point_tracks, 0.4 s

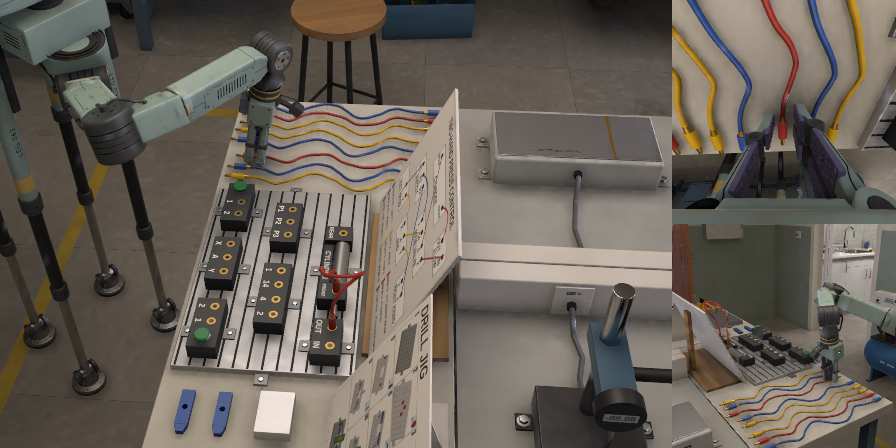R -173 -159 1906, -17 74 64, -9 64 -76, 24. Base. Camera 1199, -2 -73 -68
0: (262.0, 104.0, 1.829)
1: (257.0, 144.2, 1.923)
2: (253.8, 155.8, 1.890)
base: (0.000, 0.000, 0.000)

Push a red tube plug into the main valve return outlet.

0: (261.7, 104.8, 1.831)
1: (256.1, 148.2, 1.916)
2: (254.7, 153.5, 1.900)
